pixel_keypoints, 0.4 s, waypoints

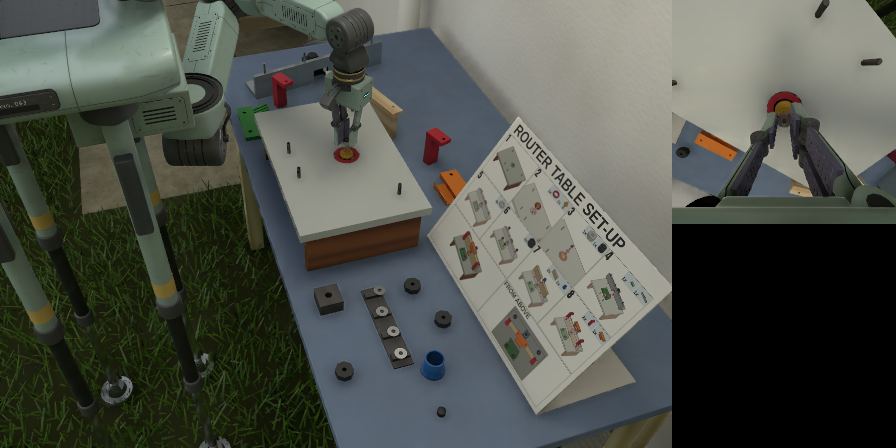R 24 -188 1389, -1 71 71, -82 -41 40, 16. Base. Camera 1030, 1 -70 -71

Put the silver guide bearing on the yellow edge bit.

R511302505515377506505369504 B500500500
